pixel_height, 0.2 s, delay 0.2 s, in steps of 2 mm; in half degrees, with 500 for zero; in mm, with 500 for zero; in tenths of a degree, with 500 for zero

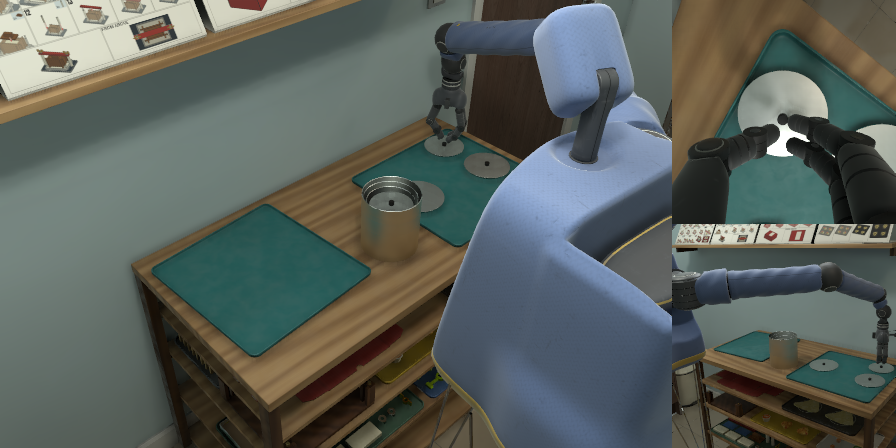R 358 1183 1947, 0 100 -1, 95 0 -32, 7, tips 0 -16 175, 15 14 176, -15 13 176. Base. Camera 2081, 0 63 78, 100 1 0

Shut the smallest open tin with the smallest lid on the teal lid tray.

R444135447501500500508t500496502i500504501m500504501 B500500500
